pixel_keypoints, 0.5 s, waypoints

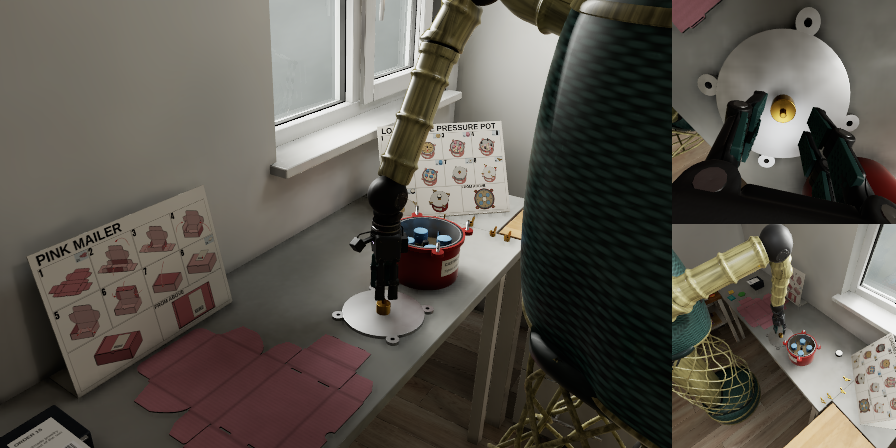R 112 145 1377, 0 90 44, -11 -44 89, 48. Base. Camera 810, 0 -90 -44

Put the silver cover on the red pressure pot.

R548552516 B500500500
